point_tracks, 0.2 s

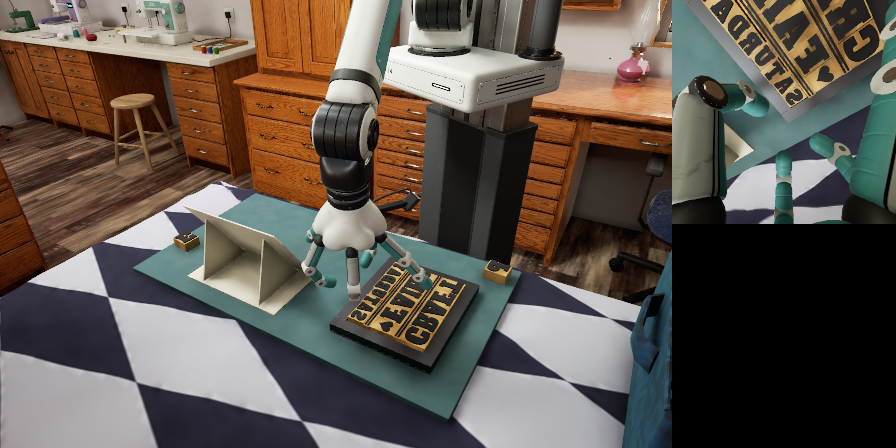R 26 84 736, 6 80 60, -57 52 -64, 54, tips 0 -36 138, 110 -35 132, 21 28 137, -21 28 138, -110 -36 131. Base. Camera 567, -4 -86 -52
0: (348.4, 214.9, 0.665)
1: (364.0, 262.7, 0.760)
2: (338.5, 290.6, 0.713)
3: (0.000, -0.036, 0.138)
4: (0.110, -0.035, 0.132)
5: (0.021, 0.028, 0.137)
6: (-0.021, 0.028, 0.138)
7: (-0.110, -0.036, 0.131)
base: (0.000, 0.000, 0.000)

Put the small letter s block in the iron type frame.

0: (342.4, 178.8, 0.659)
1: (361.1, 232.1, 0.756)
2: (327.9, 262.6, 0.694)
3: (0.000, -0.045, 0.146)
4: (0.112, -0.037, 0.129)
5: (0.027, 0.038, 0.147)
6: (-0.028, 0.038, 0.147)
7: (-0.112, -0.036, 0.130)
